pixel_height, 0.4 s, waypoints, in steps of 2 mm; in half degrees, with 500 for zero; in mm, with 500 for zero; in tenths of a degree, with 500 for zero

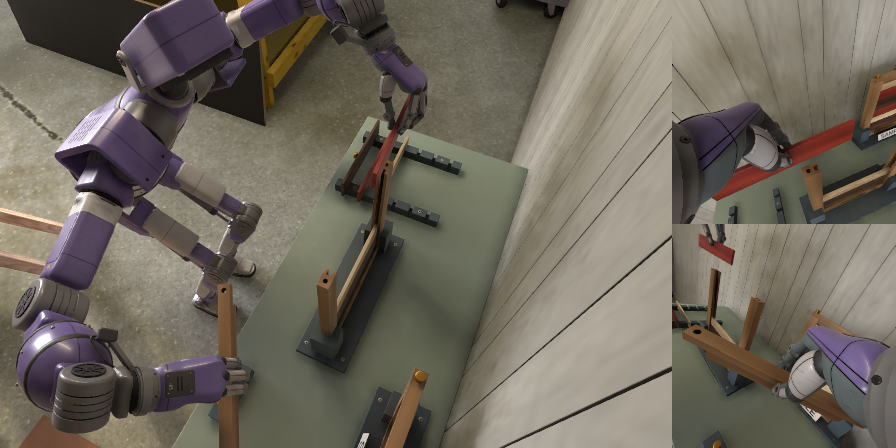R -182 789 209, 23 94 25, 96 -26 8, 18, tips 16 29 125, 22 62 126, 4 62 125, -13 64 121. L 110 659 633, -8 93 -35, -90 8 43, 4, tips 14 -39 125, 21 -59 126, 3 -57 125, -12 -58 122. Base. Camera 1818, 0 85 53, 100 0 0

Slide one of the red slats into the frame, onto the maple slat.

R226372514500500500485t500514496i500493498m500494498r500500500 L360194571499500497496t500491497i500503499m500505498r500500500
